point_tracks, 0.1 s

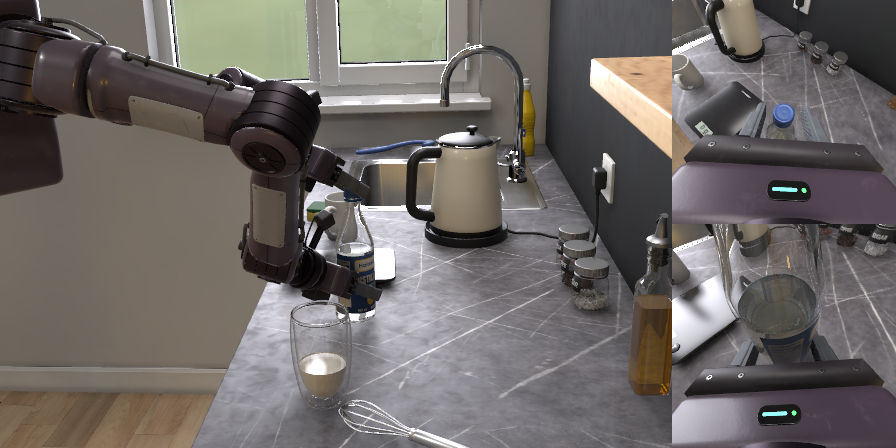R 40 112 1443, 64 28 71, 68 20 -70, 65. L 26 -62 1379, 70 38 61, 56 25 -79, 50. Camera 621, -4 -95 -32
0: (312.3, 270.6, 1.358)
1: (341.2, 281.0, 1.473)
2: (375.6, 293.5, 1.414)
10: (298.4, 154.1, 1.306)
11: (362.8, 190.0, 1.351)
12: (338.6, 181.1, 1.406)

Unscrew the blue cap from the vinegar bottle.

0: (312.2, 270.3, 1.358)
1: (342.8, 281.8, 1.469)
2: (373.2, 292.9, 1.417)
10: (296.3, 153.3, 1.311)
11: (361.5, 190.4, 1.349)
12: (339.8, 180.9, 1.408)
